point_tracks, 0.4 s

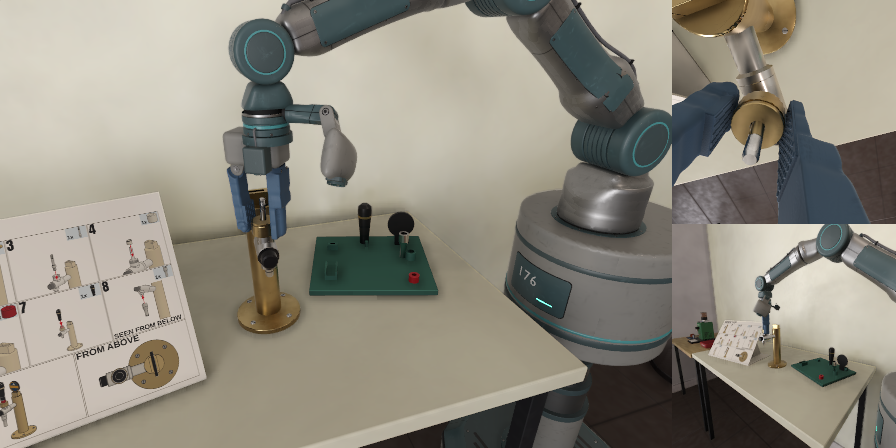R -94 6 614, 1 90 43, 95 12 -28, 36. Base. Camera 497, -2 -90 -43
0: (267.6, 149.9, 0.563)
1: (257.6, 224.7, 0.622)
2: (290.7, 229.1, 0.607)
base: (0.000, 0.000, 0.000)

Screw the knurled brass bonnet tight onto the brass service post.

0: (258.3, 152.2, 0.551)
1: (262.9, 224.3, 0.622)
2: (269.2, 236.9, 0.583)
